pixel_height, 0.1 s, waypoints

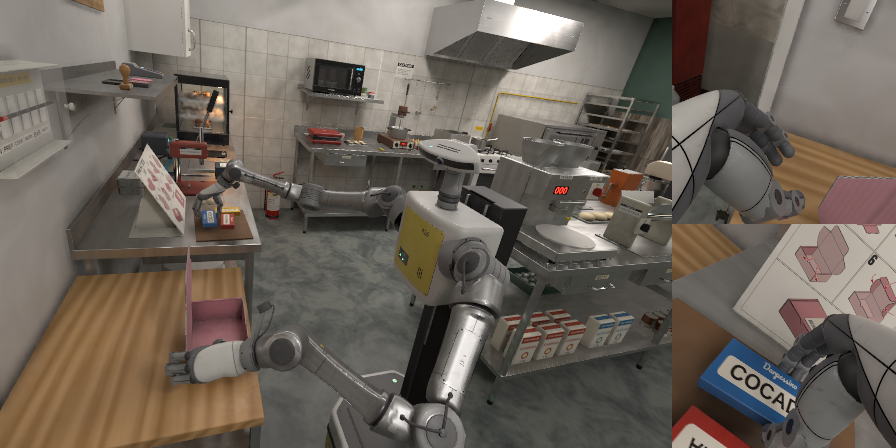R -463 643 1391, 0 100 0, -93 0 -37, 50, tips 13 17 134, 24 83 135, 6 83 135, -12 83 131. L -240 600 578, -63 57 53, 71 14 69, 35, tips 14 -25 134, 25 -76 135, 7 -76 135, -12 -76 132. Base. Camera 785, 5 40 91, 99 -13 0

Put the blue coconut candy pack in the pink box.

R208209170500500500485t501517497i499490499m500495499r500497500 L188354185499501500499t500500500i500502500m500501500r500501500 B500500500
